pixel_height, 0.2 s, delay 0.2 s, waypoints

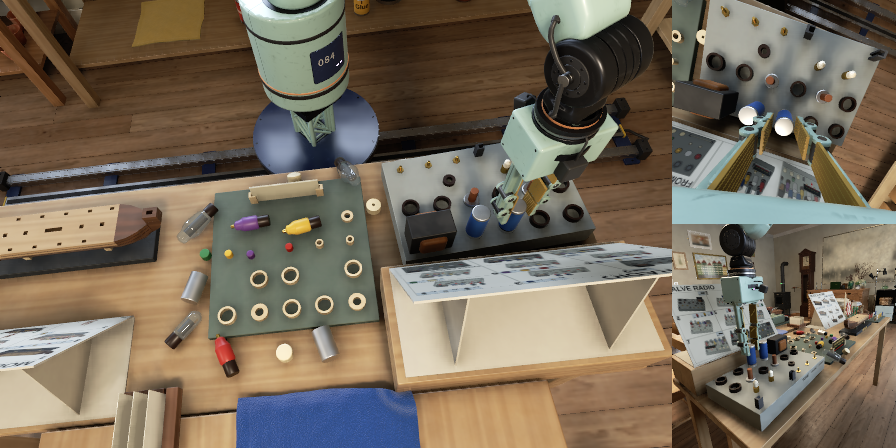R 279 741 421, 0 100 0, 95 0 30, 44. Base. Camera 880, -7 88 47, 100 8 0

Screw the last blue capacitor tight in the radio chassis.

R516205139500496500456 B500500500
